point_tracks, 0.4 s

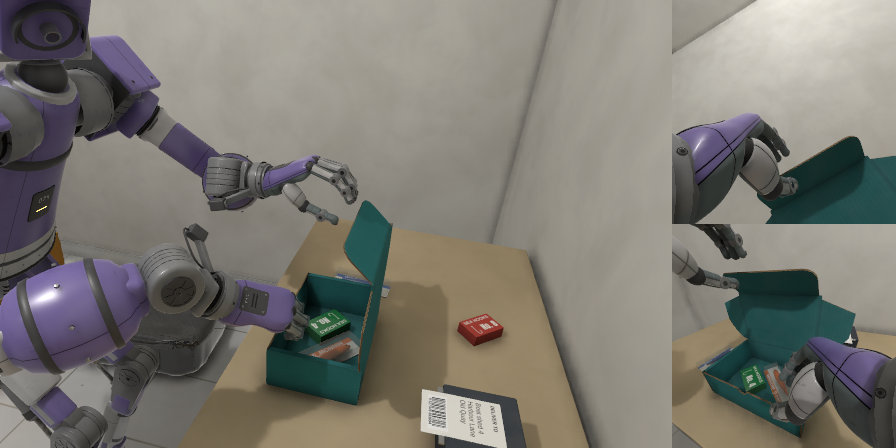R -96 152 735, 2 47 88, 100 7 -6, 34, tips 15 22 124, 20 71 126, 4 70 125, -12 69 122. L 6 -28 747, 78 62 -1, -54 69 48, 33, tips 15 -23 124, 21 -71 125, 4 -71 125, -13 -72 122. Base. Camera 591, 8 -89 -45
0: (264.4, 291.7, 0.629)
1: (259.9, 315.1, 0.737)
2: (292.5, 317.8, 0.734)
3: (0.015, 0.022, 0.124)
4: (0.020, 0.071, 0.126)
5: (0.004, 0.070, 0.125)
6: (-0.012, 0.069, 0.122)
10: (282.0, 161.2, 0.749)
11: (329.9, 217.4, 0.760)
12: (347.5, 194.5, 0.735)
13: (0.015, -0.023, 0.124)
14: (0.021, -0.071, 0.125)
15: (0.004, -0.071, 0.125)
16: (-0.013, -0.072, 0.122)
base: (0.000, 0.000, 0.000)

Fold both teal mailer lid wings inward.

0: (267.4, 316.6, 0.525)
1: (264.0, 334.1, 0.636)
2: (302.8, 339.3, 0.630)
3: (0.015, 0.021, 0.124)
4: (0.021, 0.072, 0.126)
5: (0.004, 0.072, 0.126)
6: (-0.012, 0.073, 0.121)
10: (311.4, 144.1, 0.858)
11: (330.8, 206.0, 0.860)
12: (354.7, 191.2, 0.841)
13: (0.015, -0.022, 0.124)
14: (0.021, -0.072, 0.125)
15: (0.004, -0.073, 0.125)
16: (-0.012, -0.073, 0.122)
